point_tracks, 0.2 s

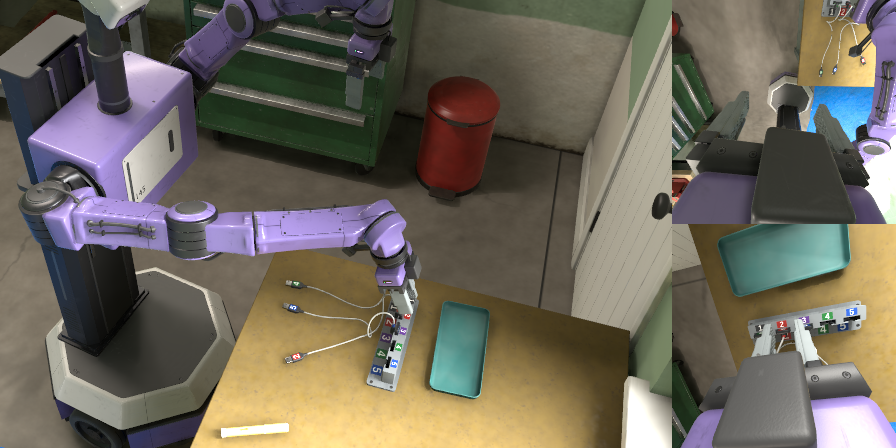R 139 150 1655, 29 72 64, -28 70 -66, 30. L 55 -259 1581, -6 68 73, -43 65 -63, 94. Camera 1407, 6 -68 -73
0: (391.0, 257.4, 1.578)
1: (408.8, 290.0, 1.671)
2: (403.2, 309.3, 1.638)
10: (370.1, 30.8, 1.492)
11: (351.8, 101.8, 1.545)
12: (376.5, 68.6, 1.616)

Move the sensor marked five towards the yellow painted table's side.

0: (388.6, 265.8, 1.560)
1: (405.9, 298.3, 1.653)
2: (400.4, 317.9, 1.620)
10: (370.0, 30.9, 1.492)
11: (351.7, 101.8, 1.544)
12: (376.4, 68.7, 1.616)
